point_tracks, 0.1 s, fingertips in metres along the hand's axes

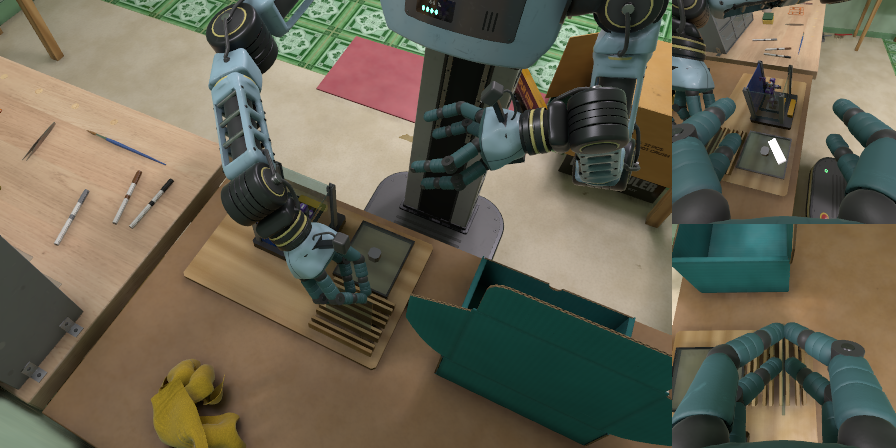R 27 104 790, 62 65 44, -46 75 -47, 0, tips 18 -6 131, 19 7 131, -19 7 131, -19 -9 131. L 140 -111 762, -84 7 54, 27 -81 52, 83, tips 19 50 131, 19 -50 131, -19 -50 131, -19 50 131. Base. Camera 870, -3 -54 -84
0: (301.9, 241.3, 0.737)
1: (355.5, 286.1, 0.794)
2: (349.7, 296.8, 0.785)
3 thumb: (0.018, -0.006, 0.131)
4 index: (0.019, 0.007, 0.131)
5 middle: (-0.019, 0.007, 0.131)
6 ring: (-0.019, -0.009, 0.131)
10: (513.6, 134.3, 0.697)
11: (435.9, 122.9, 0.789)
12: (424.0, 174.7, 0.735)
13 thumb: (0.019, 0.050, 0.131)
14 index: (0.019, -0.050, 0.131)
15 middle: (-0.019, -0.050, 0.131)
16 ring: (-0.019, 0.050, 0.131)
base: (0.000, 0.000, 0.000)

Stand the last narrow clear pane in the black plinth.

0: (299.7, 227.6, 0.705)
1: (355.8, 275.1, 0.763)
2: (349.6, 286.3, 0.753)
3 thumb: (0.018, -0.004, 0.130)
4 index: (0.019, 0.002, 0.129)
5 middle: (-0.019, 0.003, 0.129)
6 ring: (-0.019, -0.006, 0.129)
10: (513.4, 134.1, 0.697)
11: (435.9, 122.7, 0.789)
12: (423.9, 174.8, 0.735)
13 thumb: (0.019, 0.050, 0.132)
